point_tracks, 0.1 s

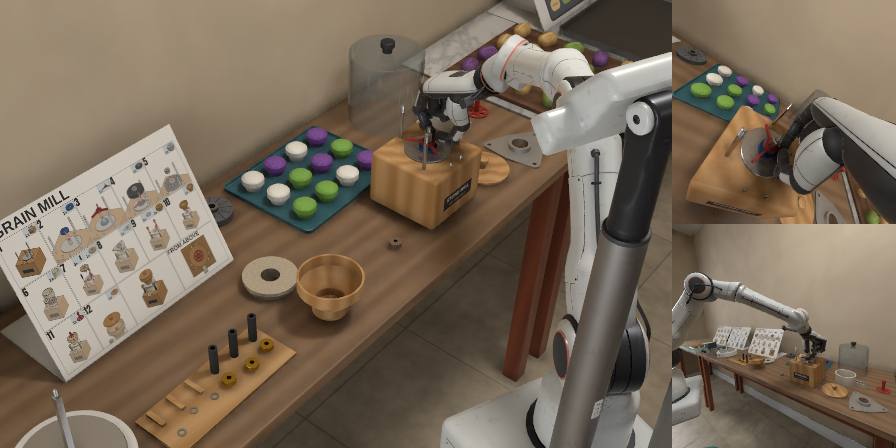R 211 -181 2016, -9 72 68, -66 -56 50, 0, tips 24 56 154, 27 75 156, 9 64 89, -15 60 80, -31 59 72. Base. Camera 1275, 1 -78 -63
0: (444.7, 90.6, 1.934)
1: (438.3, 139.6, 2.011)
2: (431.5, 134.7, 2.021)
3: (0.024, 0.056, 0.154)
4: (0.027, 0.075, 0.156)
5: (0.009, 0.064, 0.089)
6: (-0.015, 0.060, 0.080)
7: (-0.031, 0.059, 0.072)
base: (0.000, 0.000, 0.000)

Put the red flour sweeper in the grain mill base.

0: (444.4, 92.3, 1.936)
1: (438.0, 141.1, 2.013)
2: (431.2, 136.2, 2.023)
3: (0.025, 0.065, 0.150)
4: (0.028, 0.066, 0.151)
7: (-0.030, 0.059, 0.073)
